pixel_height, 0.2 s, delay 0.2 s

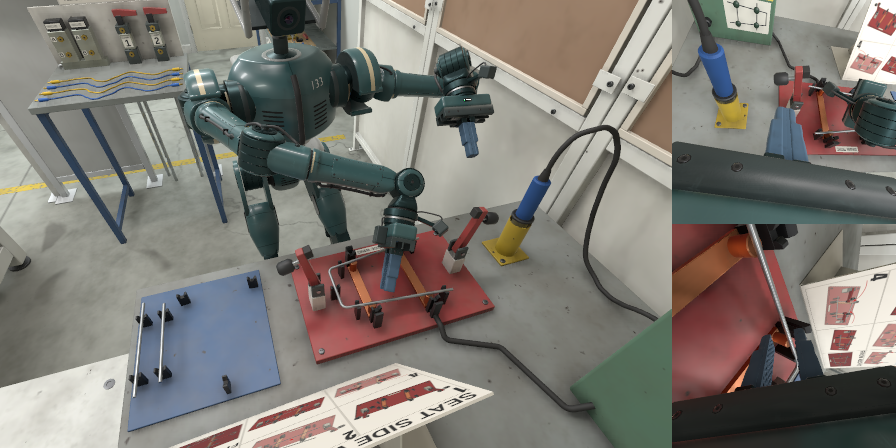R 107 569 402, -19 63 -75, 10 -75 -66, 24. L 293 401 630, 13 57 -81, -99 0 -15, 0. Base. Camera 635, 0 70 71, 100 0 0

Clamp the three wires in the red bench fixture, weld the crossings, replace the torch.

R359251115501514473503 L471150234500500500501
